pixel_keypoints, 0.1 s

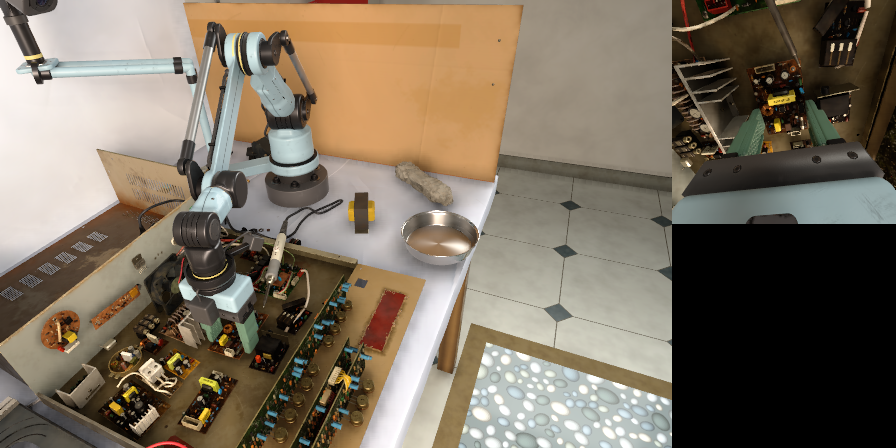R -166 180 682, 7 81 58, 92 16 -35, 59. Camera 557, -7 -81 -58

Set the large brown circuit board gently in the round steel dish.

R372575472372651474410668476
